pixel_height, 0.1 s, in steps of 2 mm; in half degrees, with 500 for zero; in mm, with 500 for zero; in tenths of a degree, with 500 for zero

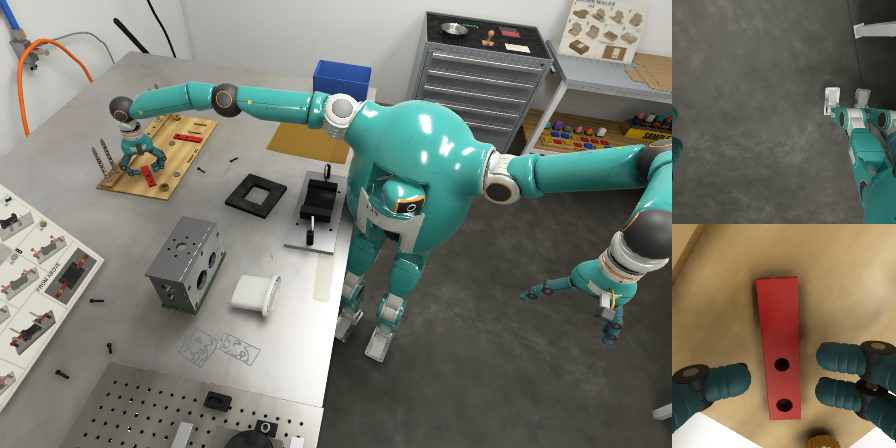R -562 874 959, -1 100 0, 84 1 54, 36, tips 0 -27 129, 12 26 130, -12 25 130. L 485 612 343, 0 100 -1, -87 0 49, 126, tips 0 75 145, 12 -74 147, -12 -74 147. Base. Camera 1804, 6 75 66, 100 -8 0

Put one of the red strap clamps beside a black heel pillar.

R148175457500500500500t500500500i500500500m500500500 L567313596 B500500500
